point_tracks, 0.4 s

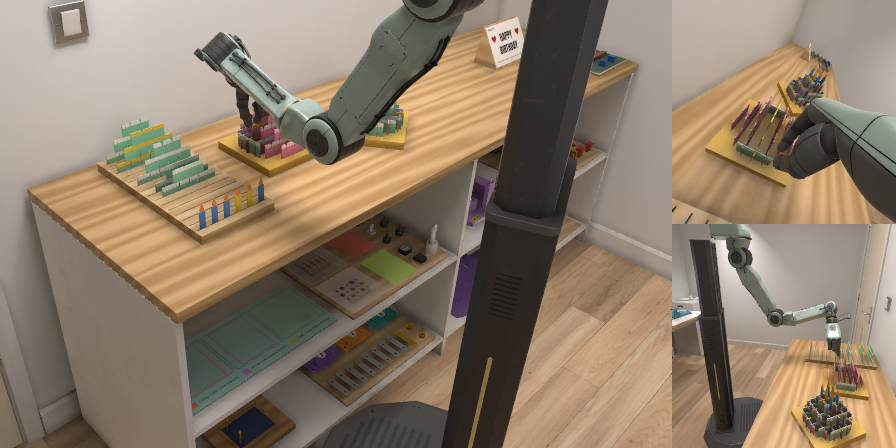R -209 -263 1760, -16 73 66, 72 -37 58, 0, tips 19 43 149, 22 70 150, 8 53 89, -13 48 79. Base. Camera 914, 4 -83 -56
0: (256.1, 77.0, 1.680)
1: (249.1, 119.6, 1.754)
2: (255.4, 117.4, 1.765)
3: (0.019, 0.043, 0.149)
4: (0.022, 0.070, 0.150)
5: (0.008, 0.053, 0.089)
6: (-0.013, 0.048, 0.079)
base: (0.000, 0.000, 0.000)

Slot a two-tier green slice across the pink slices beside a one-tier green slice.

0: (248.1, 79.6, 1.657)
1: (238.9, 122.6, 1.729)
2: (243.6, 119.3, 1.743)
3: (0.019, 0.043, 0.148)
